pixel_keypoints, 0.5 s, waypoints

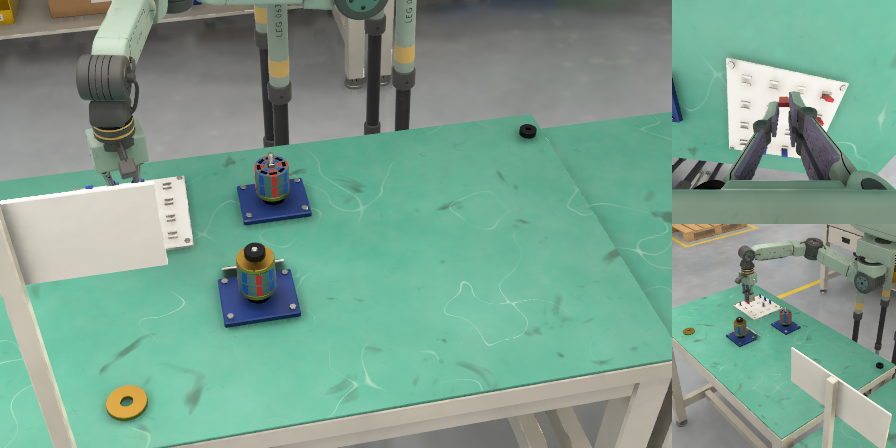R -343 -32 1554, 0 75 66, -92 26 -29, 12. Base. Camera 1088, 0 -75 -67

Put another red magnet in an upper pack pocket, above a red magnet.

R338328501352412503342424498 B500500500
